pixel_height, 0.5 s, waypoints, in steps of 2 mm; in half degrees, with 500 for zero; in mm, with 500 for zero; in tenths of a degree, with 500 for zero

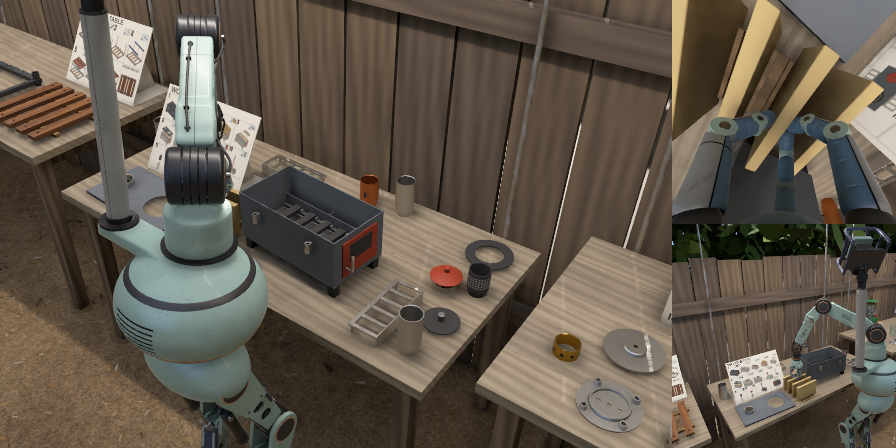R -356 1126 1721, 0 100 0, 57 0 82, 11, tips 0 -19 146, 7 8 142, -7 8 142. Base. Camera 1902, 0 58 81, 100 0 0

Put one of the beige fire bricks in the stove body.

R214190396500500500489t500522487i491484491m509484491 B500500500
